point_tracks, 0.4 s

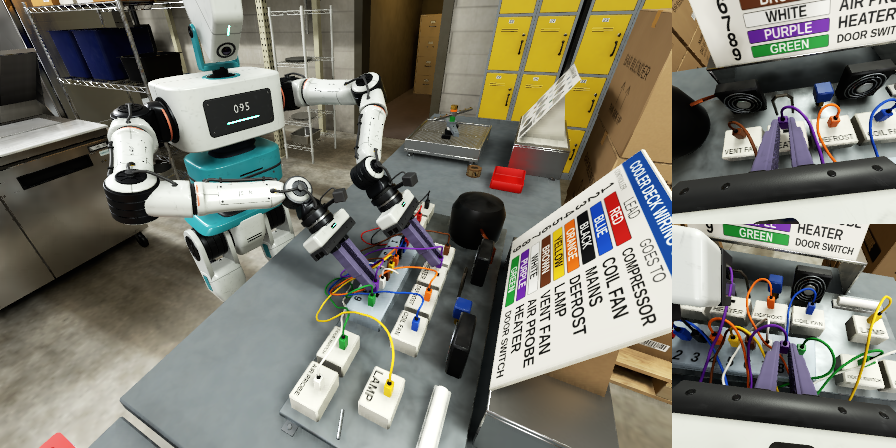R 78 129 724, 64 76 10, -48 50 -72, 15. L 236 81 767, 64 76 11, -47 50 -73, 15. Base. Camera 599, -3 -83 -55
0: (335.4, 239.9, 0.712)
1: (372.8, 275.4, 0.737)
2: (366.6, 285.1, 0.712)
10: (403.1, 218.4, 0.754)
11: (432.2, 261.1, 0.754)
12: (435.8, 252.7, 0.779)
base: (0.000, 0.000, 0.000)

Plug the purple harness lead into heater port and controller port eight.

0: (337.4, 240.5, 0.711)
1: (373.6, 278.0, 0.729)
2: (370.0, 283.6, 0.715)
10: (403.2, 218.4, 0.754)
11: (433.0, 259.3, 0.759)
12: (435.1, 254.5, 0.774)
